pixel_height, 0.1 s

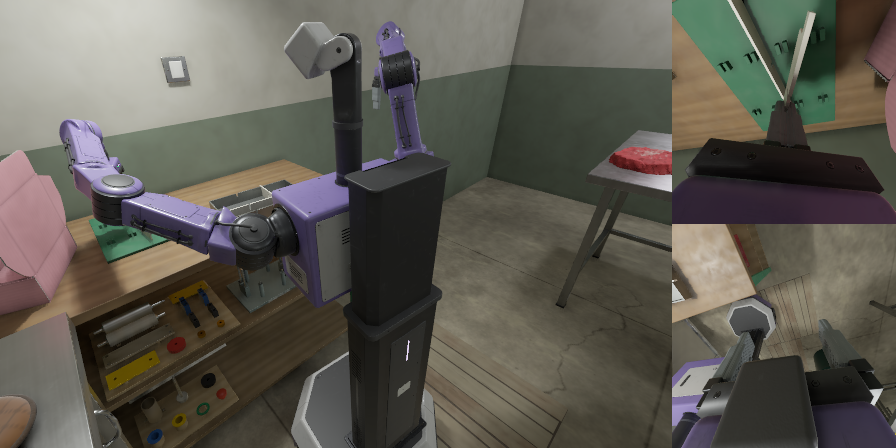R 180 217 1237, 0 100 0, 82 0 57, 94. L -695 402 907, -7 96 25, -97 0 -24, 3. Base. Camera 537, -2 50 86, 100 4 0

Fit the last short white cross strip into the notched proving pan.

R386103320 L125192139500522499497 B500500500
